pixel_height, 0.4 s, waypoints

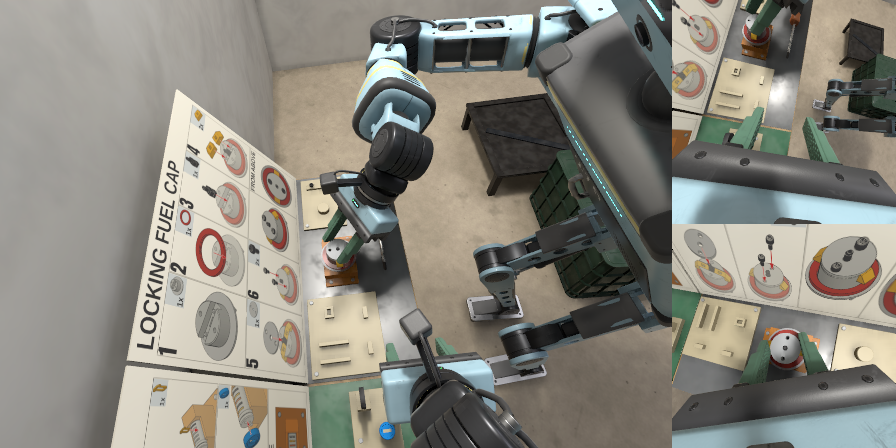R -39 586 313, -50 82 -29, -50 0 86, 40. L 71 523 118, -5 82 58, 100 -1 9, 56. Base. Camera 649, -6 85 52, 100 7 0

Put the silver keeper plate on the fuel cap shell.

R336246061500500500484 L415350126500500500500 B500500500
